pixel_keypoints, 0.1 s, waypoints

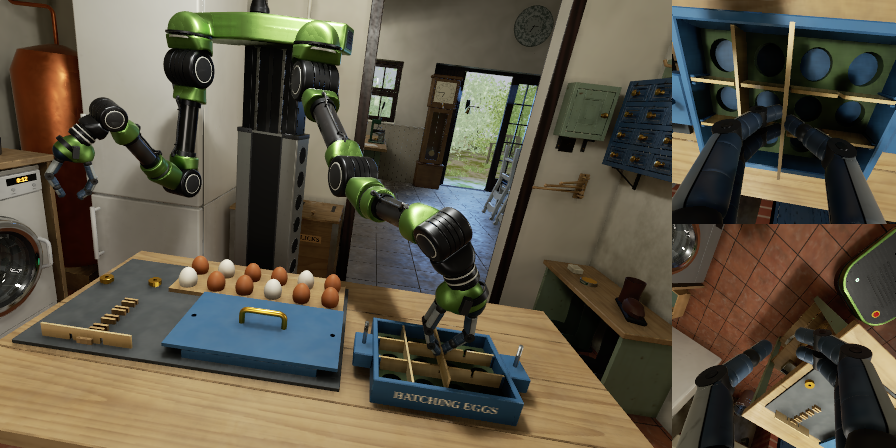R -718 -85 1006, -23 95 23, 75 2 66, 25, tips 0 -22 145, 12 20 146, -12 20 146. L 205 237 721, -21 90 37, 97 24 -2, 0, tips 0 8 145, 12 -8 146, -12 -8 146. Base. Camera 501, 12 -94 -32

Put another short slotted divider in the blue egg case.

R240386500224451497249453502t500500500i500500500m500500500 L623608500609686501596681501t500486493i500511495m500512495 B500500500
